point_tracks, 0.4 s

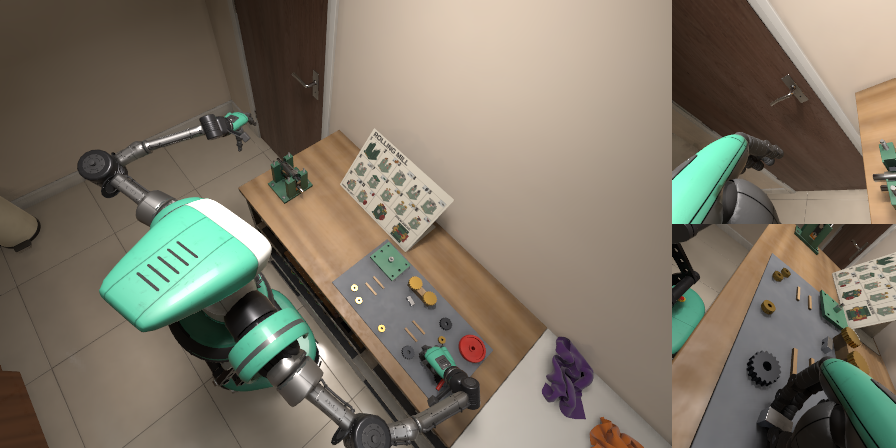R 313 474 1090, -1 44 90, -42 -82 39, 11, tips 15 34 124, 24 59 126, 6 60 125, -10 40 62, -21 40 56. L -339 -335 1196, -1 28 96, -36 90 -26, 96, tips 15 12 123, 21 -106 124, 4 -106 125, -13 -107 122, -28 -104 102. Base. Camera 1187, 7 -46 -88
0: (436.3, 358.6, 0.982)
1: (428.1, 364.8, 1.084)
2: (423.4, 356.0, 1.096)
3: (0.015, 0.034, 0.124)
4: (0.024, 0.059, 0.126)
5: (0.006, 0.060, 0.125)
6: (-0.010, 0.040, 0.062)
7: (-0.021, 0.040, 0.056)
10: (236.3, 115.3, 1.081)
11: (238.9, 147.3, 1.181)
12: (252.0, 122.0, 1.212)
13: (0.015, 0.012, 0.123)
14: (0.021, -0.106, 0.124)
15: (0.004, -0.106, 0.125)
16: (-0.013, -0.107, 0.122)
17: (-0.028, -0.104, 0.102)
base: (0.000, 0.000, 0.000)

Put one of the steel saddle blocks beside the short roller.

0: (437.5, 357.9, 0.971)
1: (428.3, 362.6, 1.075)
2: (425.2, 356.8, 1.083)
3: (0.017, 0.045, 0.121)
4: (0.023, 0.053, 0.124)
5: (0.006, 0.056, 0.124)
6: (-0.009, 0.040, 0.058)
7: (-0.021, 0.040, 0.053)
10: (236.2, 115.3, 1.081)
11: (238.9, 147.3, 1.181)
12: (252.0, 122.0, 1.212)
